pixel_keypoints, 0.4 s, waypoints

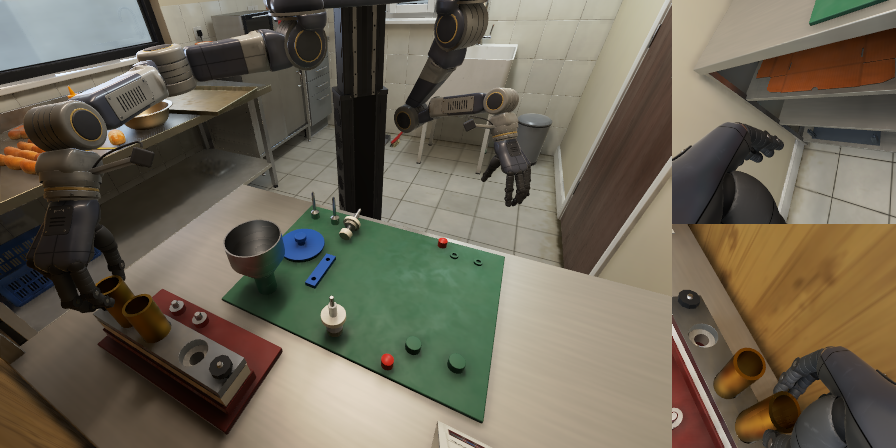R -344 97 461, 5 79 62, 5 61 -79, 32, tips 15 24 124, 23 71 125, 6 71 125, -10 42 56, -22 42 51. L 459 -98 863, 3 72 69, -26 -66 70, 96, tips 15 12 123, 21 -106 124, 4 -106 125, -13 -107 122, -28 -104 102. Base. Camera 1321, -6 -78 -63

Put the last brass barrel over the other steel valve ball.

R230505509283582495270610521t502522493i499489498m499490496r500500500l501499501 L674392500
